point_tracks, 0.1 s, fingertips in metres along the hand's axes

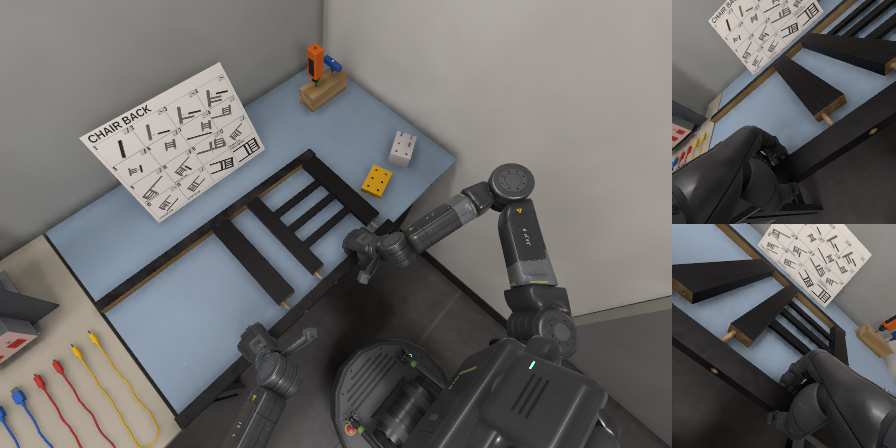R 53 94 973, -5 44 90, -73 -63 26, 25, tips 15 18 125, 20 59 125, 4 58 126, -13 58 121, -27 57 110. L -187 311 852, -6 43 90, 70 66 -27, 26, tips 16 -25 124, 22 -66 125, 4 -66 125, -12 -66 122, -27 -66 109. Base. Camera 930, 7 -42 -90
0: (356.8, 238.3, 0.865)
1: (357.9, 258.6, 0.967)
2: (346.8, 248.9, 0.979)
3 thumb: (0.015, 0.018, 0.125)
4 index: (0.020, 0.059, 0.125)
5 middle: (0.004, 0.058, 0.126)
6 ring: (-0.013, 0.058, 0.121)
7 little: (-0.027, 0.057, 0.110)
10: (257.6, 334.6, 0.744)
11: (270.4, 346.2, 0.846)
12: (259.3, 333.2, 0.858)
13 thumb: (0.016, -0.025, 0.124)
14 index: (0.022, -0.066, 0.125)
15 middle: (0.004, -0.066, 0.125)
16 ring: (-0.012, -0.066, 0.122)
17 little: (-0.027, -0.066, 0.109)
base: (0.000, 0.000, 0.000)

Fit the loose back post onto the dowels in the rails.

0: (355.9, 237.7, 0.867)
1: (355.3, 256.5, 0.971)
2: (347.9, 249.9, 0.979)
3 thumb: (0.016, 0.057, 0.112)
4 index: (0.020, 0.043, 0.119)
5 middle: (0.005, 0.045, 0.120)
6 ring: (-0.011, 0.051, 0.119)
7 little: (-0.026, 0.054, 0.109)
10: (257.1, 333.8, 0.746)
11: (268.3, 343.5, 0.850)
12: (260.7, 334.7, 0.858)
13 thumb: (0.019, -0.061, 0.109)
14 index: (0.020, -0.047, 0.119)
15 middle: (0.004, -0.056, 0.122)
16 ring: (-0.012, -0.060, 0.120)
17 little: (-0.026, -0.064, 0.109)
